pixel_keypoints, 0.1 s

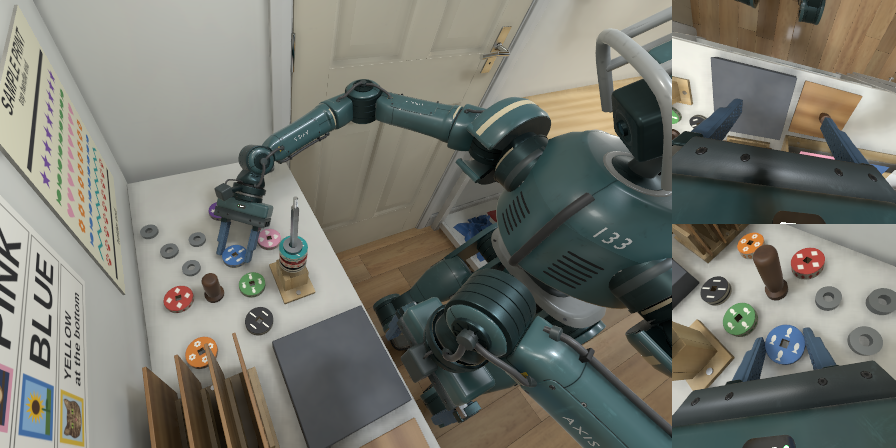R -223 63 712, -25 96 11, -96 -26 6, 53. L 113 209 458, -13 62 77, 43 74 -52, 110. Base. Camera 637, 13 -62 -77

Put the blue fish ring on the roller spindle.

R411461494412545495384534494 B500500500
